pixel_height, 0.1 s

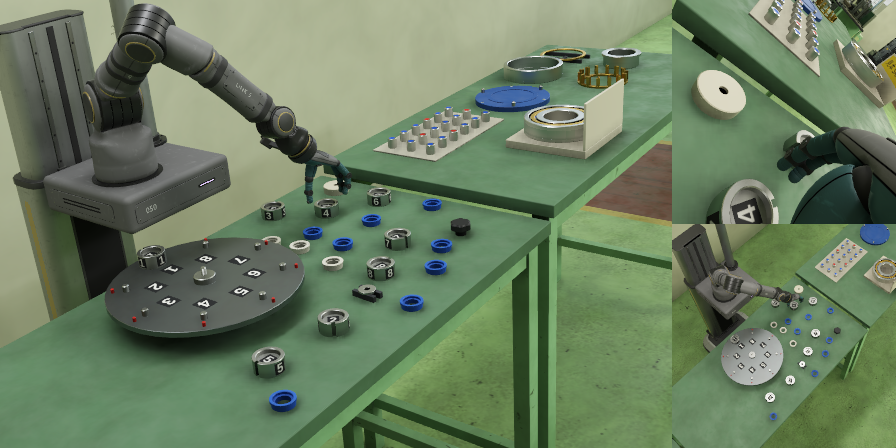R -88 734 1808, 0 100 0, 86 1 51, 69, tips 13 -2 104, 20 80 106, 5 80 106. Base. Camera 783, -4 41 91, 100 9 0

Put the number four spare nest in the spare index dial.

R325196041501498499496t500504500i500498500m500498500 B500500500
